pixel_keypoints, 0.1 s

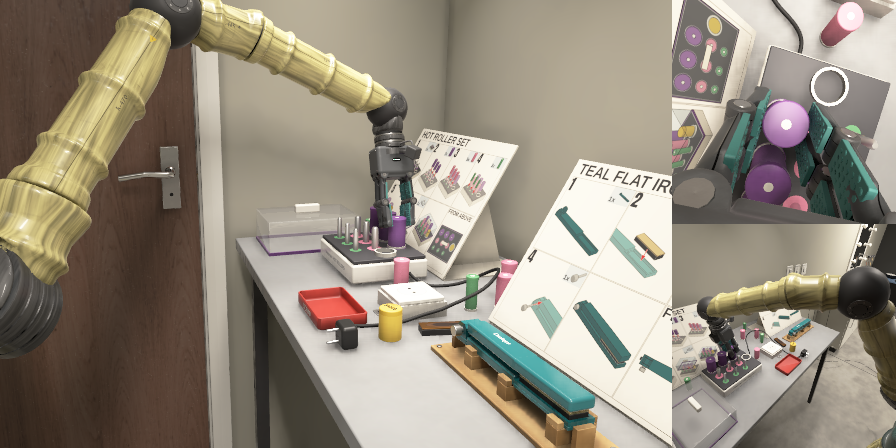R 125 -12 1255, 8 99 -6, -95 6 -29, 36. Camera 1240, 1 -97 -23

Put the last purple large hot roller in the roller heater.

R554404500573489501544492499
